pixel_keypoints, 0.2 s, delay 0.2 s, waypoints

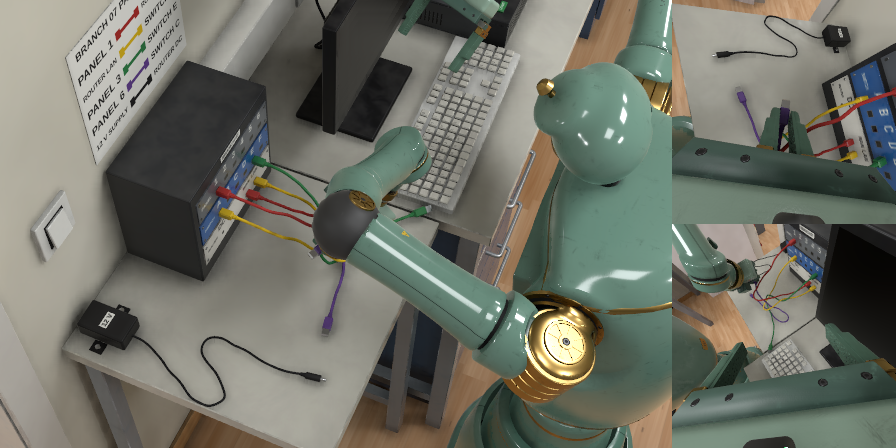R 161 -302 1728, -55 79 25, -67 -60 43, 110. L -18 31 1694, -59 67 44, -64 -73 25, 13. Base. Camera 1526, 1 -59 -81

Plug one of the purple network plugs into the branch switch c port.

R634147500 L521428499473478509477492508 B500500500
